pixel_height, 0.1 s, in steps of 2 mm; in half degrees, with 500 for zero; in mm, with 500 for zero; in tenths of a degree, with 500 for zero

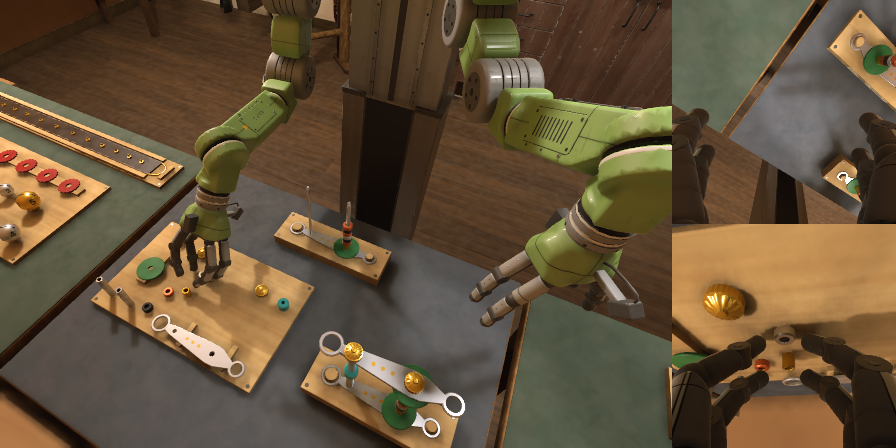R -272 641 399, -30 82 -49, 85 0 -53, 30, tips 18 -23 147, 18 23 147, -18 23 147, -18 -23 147. L 278 459 247, 0 100 0, -99 0 -16, 126, tips 18 74 147, 18 -74 147, -18 -74 147, -18 74 147. Base. Camera 1540, 1 77 64, 100 -1 0

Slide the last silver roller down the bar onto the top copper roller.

R196273447500500500501t500500500i500501500m500500500r500500500 L533298540
